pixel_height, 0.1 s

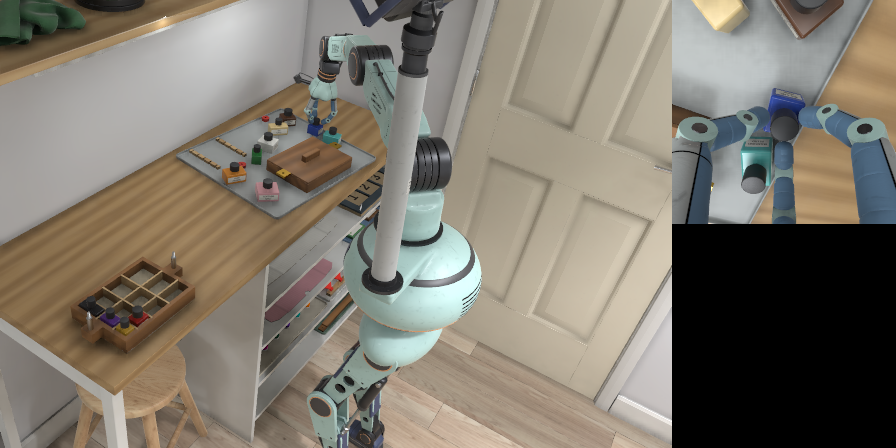R 73 1053 1944, -9 99 6, 70 3 71, 31, tips 0 -23 146, 20 12 147, -21 12 146. Base. Camera 1115, 8 60 79, 99 -13 0

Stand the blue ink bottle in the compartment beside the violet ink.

R315119057500500500488t500505500i496497500m504498500 B500500500
